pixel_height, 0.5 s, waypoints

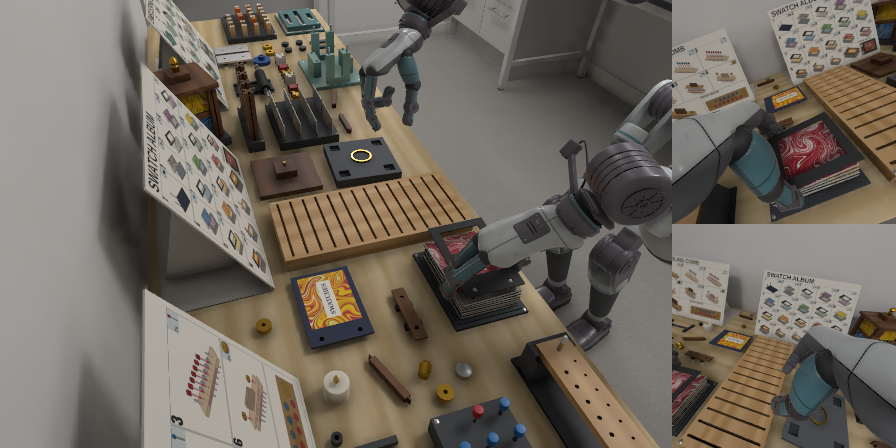R 107 477 831, 12 91 -41, -96 0 -28, 27, tips 21 25 153, 22 91 155, 9 54 93. L 242 585 521, -7 97 24, 95 -1 31, 104, tips 21 1 153, 30 -118 155, 6 -129 154. Base. Camera 650, 0 67 74, 100 1 0

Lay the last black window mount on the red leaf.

R390118173500500500501t500500500i500499500m500500500 L484272064500500500485t501493501i500507501m500500499 B500500500
